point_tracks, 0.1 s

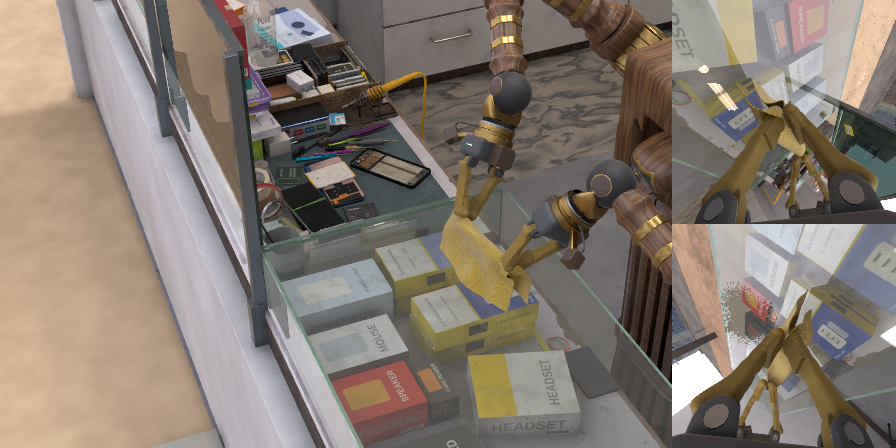R 219 -22 1880, -34 94 6, 77 24 59, 2. L 280 61 1768, -60 57 55, -77 -24 -59, 2. Camera 1365, -5 -79 -61
0: (490.2, 142.4, 1.873)
1: (460.6, 208.1, 1.874)
2: (469.7, 211.4, 1.887)
10: (566.8, 217.7, 1.701)
11: (507.6, 260.0, 1.762)
12: (516.9, 263.0, 1.774)

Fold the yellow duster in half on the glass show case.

0: (484.1, 125.9, 1.858)
1: (465.6, 196.0, 1.874)
2: (475.2, 196.8, 1.884)
10: (560.0, 200.0, 1.688)
11: (511.6, 246.4, 1.763)
12: (521.4, 247.0, 1.773)
